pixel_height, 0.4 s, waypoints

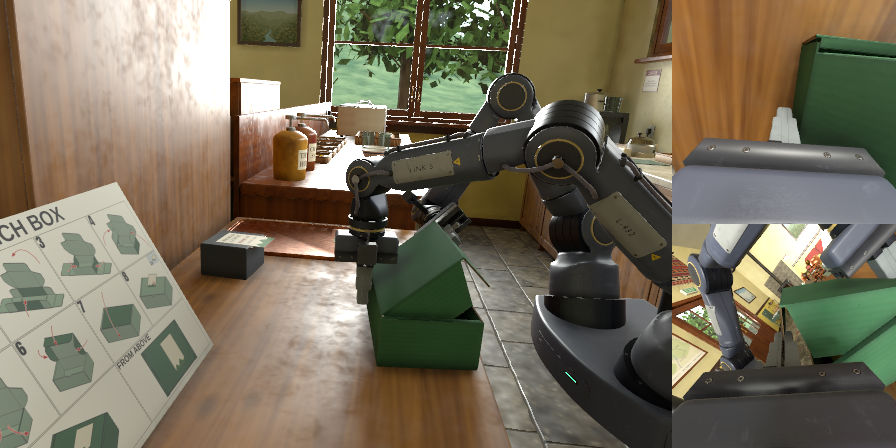R 239 272 923, 1 0 -100, -71 71 -1, 2. L 68 365 855, 0 100 -1, 100 0 2, 0. Base. Camera 419, 1 26 97, 100 -5 0

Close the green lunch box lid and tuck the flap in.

R459232165501499451498 L363300045500500500501 B500500500
